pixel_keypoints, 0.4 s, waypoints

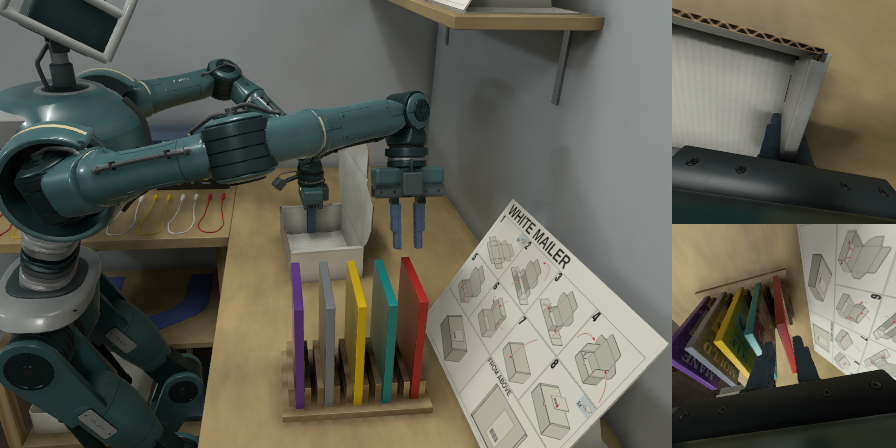R 117 28 911, 2 99 12, 99 -4 10, 23. L -66 7 1447, -2 90 44, -19 -43 88, 9. Base. Camera 664, 2 -90 -44

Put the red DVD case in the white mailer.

R575463461561578462592575463 L474439500473500498475505502 B500500500
